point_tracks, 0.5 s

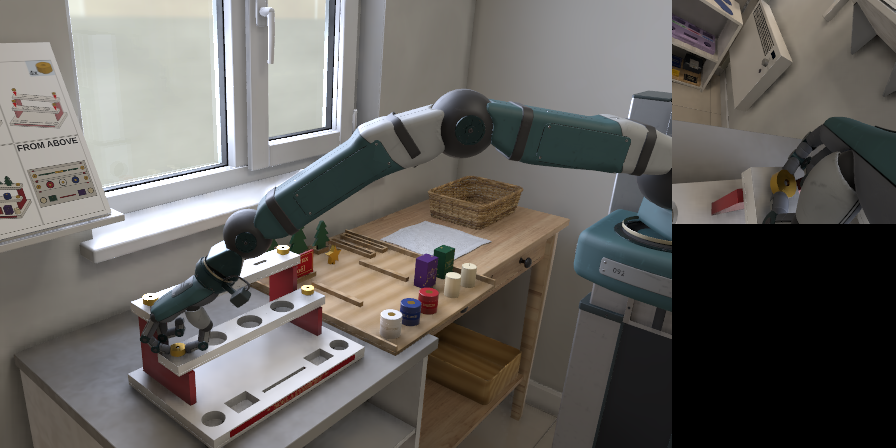R -254 210 951, -5 92 39, -99 0 -11, 10, tips 16 29 107, 18 65 108, 7 45 63. Base. Camera 1439, 3 -94 -35
0: (173.3, 287.9, 0.904)
1: (187.5, 352.7, 0.952)
2: (168.3, 353.1, 0.949)
3: (0.016, 0.029, 0.107)
4: (0.018, 0.065, 0.108)
5: (0.007, 0.045, 0.063)
base: (0.000, 0.000, 0.000)

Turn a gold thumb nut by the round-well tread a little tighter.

0: (173.5, 288.4, 0.904)
1: (190.5, 353.1, 0.953)
2: (165.4, 353.6, 0.949)
3: (0.016, 0.023, 0.106)
4: (0.017, 0.071, 0.108)
5: (0.007, 0.044, 0.072)
